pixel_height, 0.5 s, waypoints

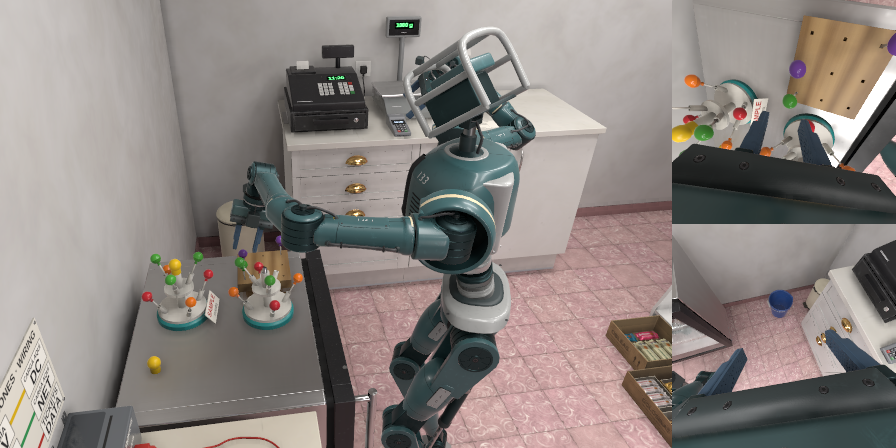R 253 595 1741, -63 75 22, 1 -27 96, 110. L -236 797 1175, -26 96 -13, 95 28 12, 42. Base. Camera 943, 0 53 85, 100 -1 0

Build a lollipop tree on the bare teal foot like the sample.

R408103348 L246250119498481511500 B500500500
